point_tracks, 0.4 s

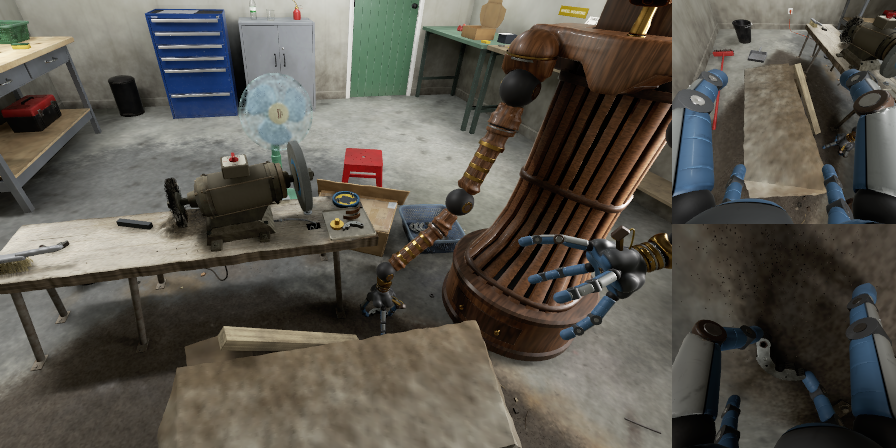R 203 427 1591, -3 80 61, -100 1 -7, 88, tips 0 -53 178, 124 0 174, 0 54 178, -123 0 173. L 477 142 754, -88 37 30, -35 -93 12, 195, tips 0 110 179, 110 0 179, 0 -110 179, -110 0 179. Base. Camera 1313, 2 -80 -60
0: (380.5, 295.8, 1.518)
1: (388.8, 312.2, 1.594)
2: (366.5, 312.9, 1.587)
3: (0.000, -0.053, 0.178)
4: (0.124, 0.000, 0.174)
5: (0.000, 0.054, 0.178)
6: (-0.123, 0.000, 0.173)
10: (605.7, 268.1, 0.718)
11: (526.1, 241.2, 0.766)
12: (566.8, 331.9, 0.741)
13: (0.000, 0.110, 0.179)
14: (0.110, 0.000, 0.179)
15: (0.000, -0.110, 0.179)
16: (-0.110, 0.000, 0.179)
base: (0.000, 0.000, 0.000)

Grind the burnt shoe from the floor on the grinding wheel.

0: (386.0, 287.1, 1.503)
1: (392.4, 303.4, 1.582)
2: (373.3, 305.4, 1.569)
3: (0.000, -0.023, 0.167)
4: (0.130, 0.000, 0.170)
5: (0.000, 0.013, 0.161)
6: (-0.117, 0.000, 0.176)
10: (605.7, 268.1, 0.718)
11: (526.1, 241.2, 0.766)
12: (566.9, 331.9, 0.741)
